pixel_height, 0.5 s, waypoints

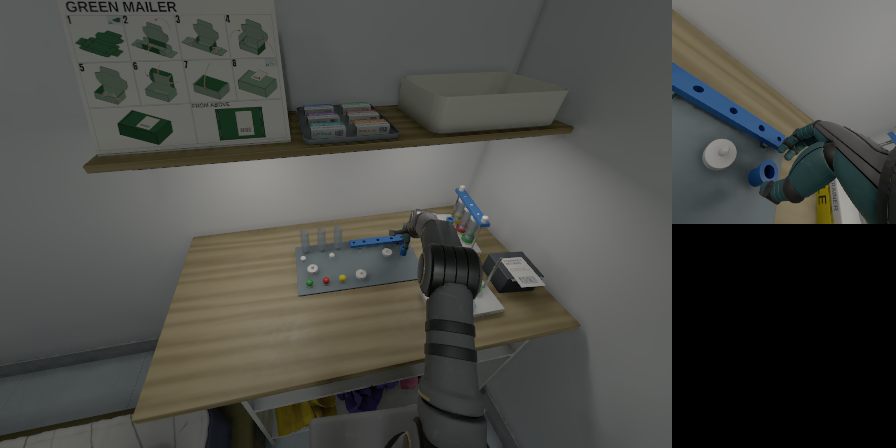R 249 647 668, 0 100 0, 16 0 99, 41, tips 13 12 105, 18 66 105, 3 66 106. Base. Camera 710, 0 64 77, 100 0 0

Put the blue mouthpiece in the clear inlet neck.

R403248036500500500489t500505500i500495500m500494500 B500500500
